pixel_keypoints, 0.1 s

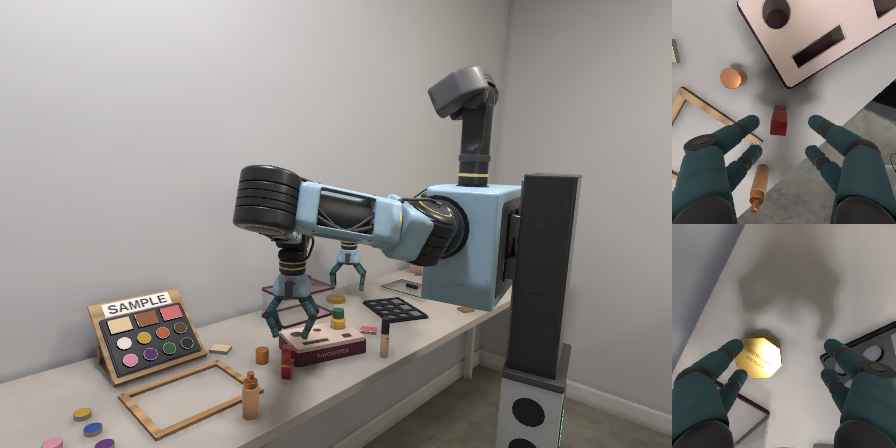R 42 218 1502, -3 99 15, 99 5 -12, 83, tips 19 -50 131, 19 50 131, -19 50 131, -19 -50 131. L -101 240 952, -3 99 15, 100 4 -7, 50, tips 19 33 131, 19 -33 131, -19 -32 131, -19 32 131. Base. Camera 497, 3 -99 -15

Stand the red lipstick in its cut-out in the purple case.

R512540500495587500527590499i500500500m500500501r500500501 L456579500469657500442654500t500500500i500500500m500500500r500500500 B501507528
